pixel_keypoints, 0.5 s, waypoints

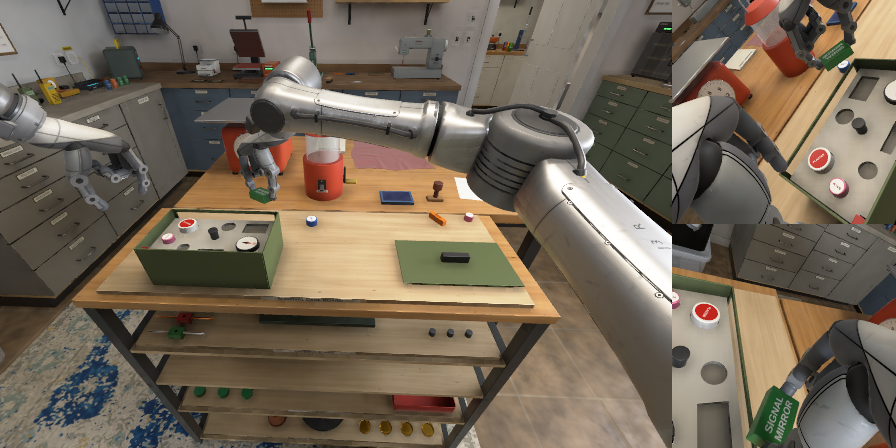R -160 -72 606, 1 86 51, -78 -31 54, 29, tips 14 20 134, 16 81 136, 7 48 68, -11 47 60. L -381 -51 502, -1 81 59, -52 50 -69, 32, tips 13 -18 134, 16 -84 135, 7 -47 80, -11 -43 72. Base. Head 3 36. Camera 1301, 0 -81 -59

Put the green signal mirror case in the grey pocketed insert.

R404373469425460483410459456t500514498i501486498m500500500r500500500 L253355500274465504300448496t500500500m500500500r500500500 B500500500
